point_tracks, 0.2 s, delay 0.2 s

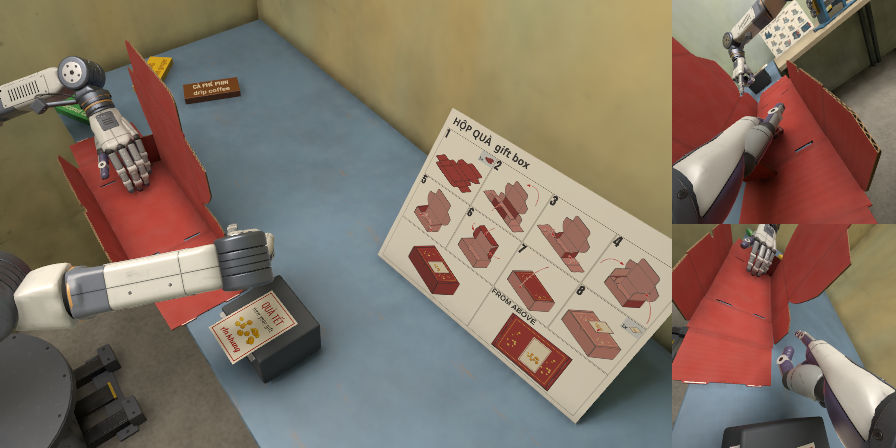R -155 93 924, -1 63 78, -17 -77 62, 0, tips 38 83 86, 27 144 97, 5 40 64, -9 38 59, -19 31 62. L -452 -102 1150, 13 80 59, -58 -42 70, 0, tips 56 -104 74, 21 -106 124, 4 -107 126, -12 -107 122, -28 -90 109. Camera 1604, -1 -65 -76
0: (235.0, 234.2, 0.831)
1: (245.0, 281.8, 0.918)
2: (244.3, 272.1, 0.930)
3: (0.038, 0.083, 0.086)
4: (0.027, 0.144, 0.097)
5: (0.005, 0.040, 0.064)
6: (-0.009, 0.038, 0.059)
7: (-0.019, 0.031, 0.062)
10: (102.0, 124.4, 1.080)
11: (122.0, 173.7, 1.157)
12: (124.9, 177.0, 1.143)
13: (0.056, -0.104, 0.074)
14: (0.021, -0.106, 0.124)
15: (0.004, -0.107, 0.126)
16: (-0.012, -0.107, 0.122)
17: (-0.028, -0.090, 0.109)

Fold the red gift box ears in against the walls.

0: (219.2, 246.0, 0.861)
1: (230.7, 288.9, 0.951)
2: (229.6, 279.3, 0.963)
7: (-0.019, 0.034, 0.058)
10: (105.8, 127.5, 1.087)
11: (123.5, 176.3, 1.165)
12: (126.5, 179.8, 1.151)
13: (0.055, -0.104, 0.075)
14: (0.021, -0.106, 0.125)
15: (0.004, -0.102, 0.127)
16: (-0.013, -0.108, 0.122)
